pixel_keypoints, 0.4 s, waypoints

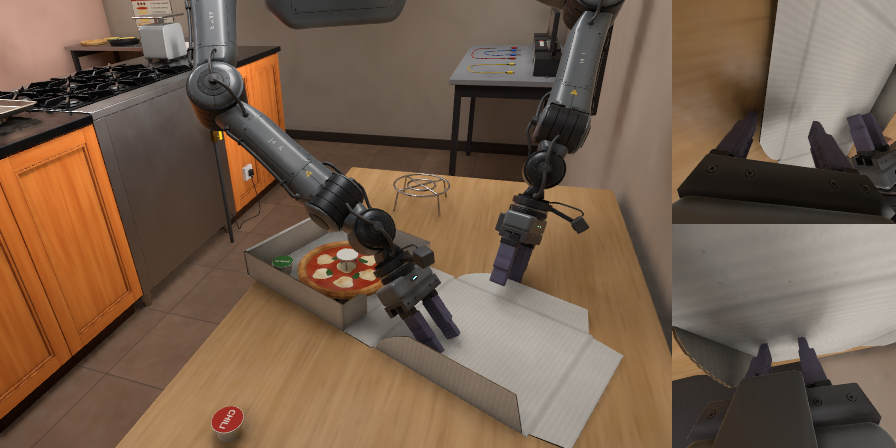R 173 187 776, 55 83 -9, 68 -38 63, 40. L 322 100 897, -27 95 13, -63 -7 -78, 72. Base. Camera 563, -5 -88 -48

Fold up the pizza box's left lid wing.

R563583507594689510612662506 L687489492657581493675579493 B500500500
